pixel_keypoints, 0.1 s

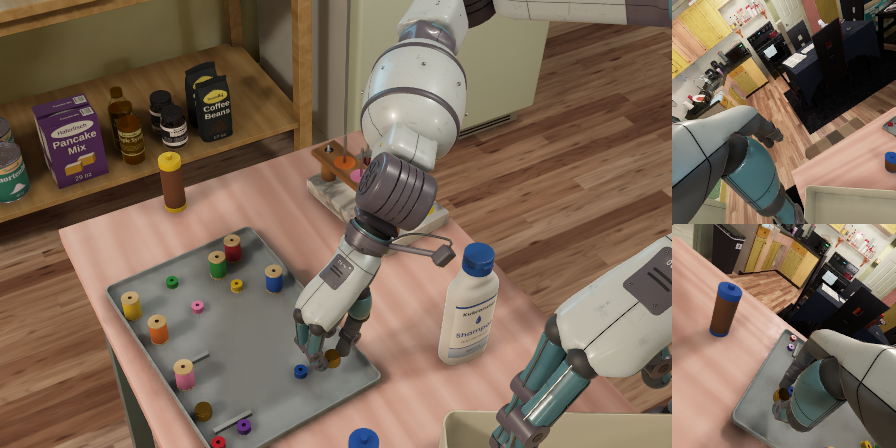R -6 179 1209, -2 73 68, -79 40 -46, 6, tips 22 39 153, 24 77 155, 9 54 86. L 194 140 670, -1 73 68, 88 -31 35, 119, tips 22 14 152, 30 -130 154, 6 -130 154. Base. Camera 1886, 2 -73 -68

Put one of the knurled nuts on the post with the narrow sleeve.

R503552486506638486496649487t501509498i501490498m500500497 L787613500 B500500500
